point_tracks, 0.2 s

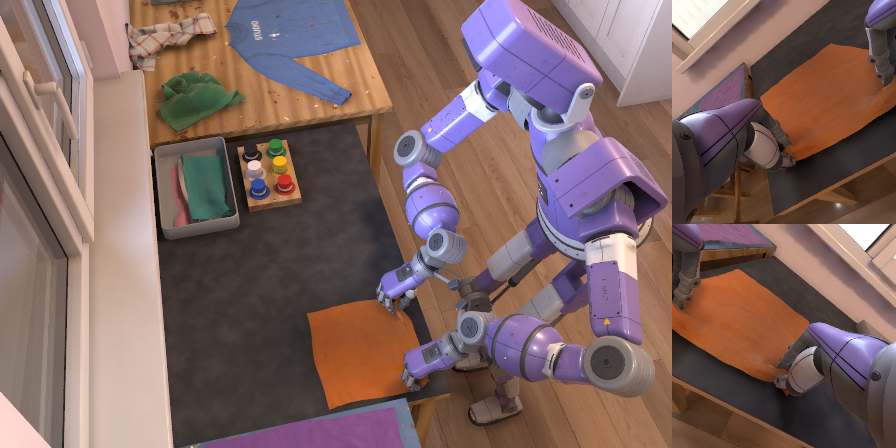R 144 200 1624, -2 63 78, -98 16 -15, 2, tips 16 37 123, 21 55 126, 4 54 125, -13 57 121. L 183 339 1511, -1 63 78, 98 -16 14, 8, tips 16 -31 126, 21 -54 125, 4 -54 125, -13 -56 122. Base. Camera 1392, -1 -63 -78
0: (399.5, 277.8, 1.531)
1: (399.4, 305.3, 1.626)
2: (390.5, 306.9, 1.622)
3: (0.016, 0.037, 0.123)
4: (0.021, 0.055, 0.126)
5: (0.004, 0.054, 0.125)
6: (-0.013, 0.057, 0.121)
10: (422.9, 348.3, 1.418)
11: (422.9, 373.0, 1.513)
12: (410.8, 375.4, 1.509)
13: (0.016, -0.031, 0.126)
14: (0.021, -0.054, 0.125)
15: (0.004, -0.054, 0.125)
16: (-0.013, -0.056, 0.122)
base: (0.000, 0.000, 0.000)

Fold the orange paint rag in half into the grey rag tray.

0: (399.0, 278.4, 1.532)
1: (400.7, 305.4, 1.628)
2: (388.6, 307.6, 1.624)
3: (0.016, 0.030, 0.124)
5: (0.004, 0.055, 0.126)
6: (-0.013, 0.056, 0.121)
10: (422.2, 349.4, 1.420)
11: (420.2, 374.4, 1.515)
12: (411.6, 376.1, 1.512)
13: (0.017, -0.034, 0.125)
14: (0.021, -0.055, 0.125)
